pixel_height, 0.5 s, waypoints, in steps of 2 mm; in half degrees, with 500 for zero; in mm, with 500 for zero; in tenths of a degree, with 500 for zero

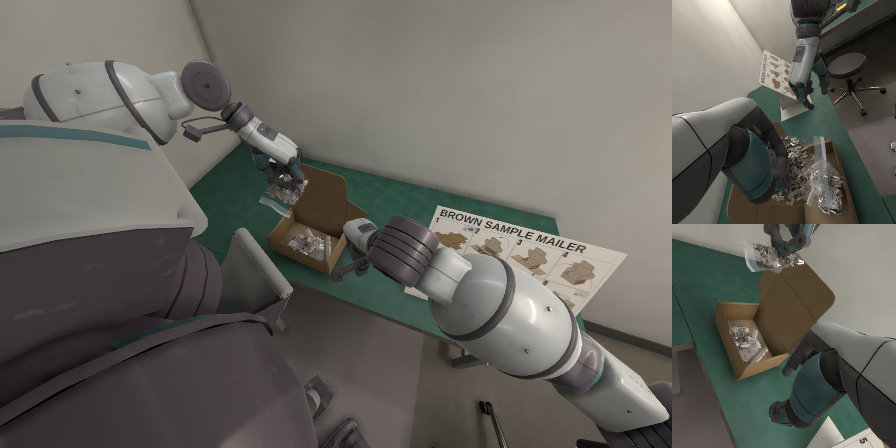R 51 512 279, 0 100 0, -23 0 97, 28, tips 21 24 154, 22 91 155, 8 55 93. L -132 406 434, 2 100 -1, -99 2 14, 0, tips 23 -51 135, 28 -66 137, 9 -56 78. Base. Camera 1513, 0 80 61, 100 0 0

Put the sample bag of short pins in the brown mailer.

R355257501500500500499t500499500i500501500m500500500 L304217487500493497500t505476484i504522484m500500501 B500500500
